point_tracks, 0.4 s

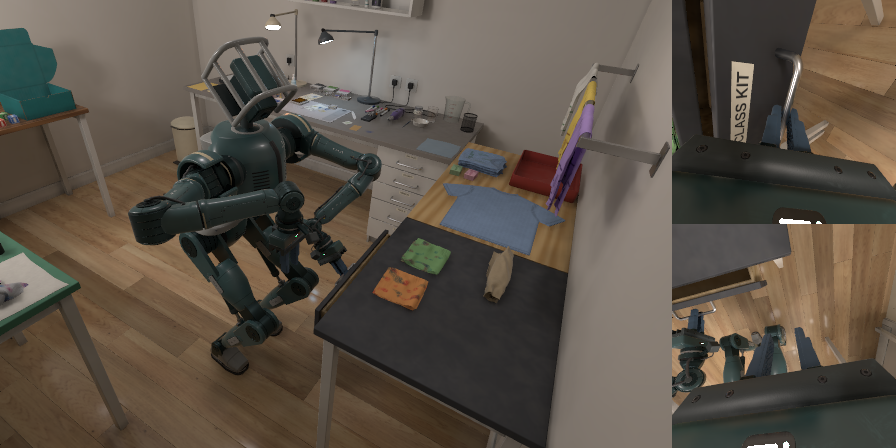R -123 107 1043, -6 82 56, -51 46 -73, 31. L 33 181 1384, 56 82 12, -65 35 67, 10. Base. Camera 1592, 6 -82 -57
0: (288.4, 226.3, 0.975)
1: (294.4, 258.1, 1.061)
2: (283.2, 268.2, 1.024)
10: (325.2, 246.6, 1.370)
11: (341.6, 275.1, 1.394)
12: (347.2, 272.8, 1.374)
base: (0.000, 0.000, 0.000)

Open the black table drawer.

0: (288.3, 226.2, 0.975)
1: (294.3, 258.0, 1.061)
2: (283.1, 268.1, 1.025)
10: (317.8, 242.3, 1.381)
11: (333.6, 270.6, 1.406)
12: (337.4, 269.4, 1.393)
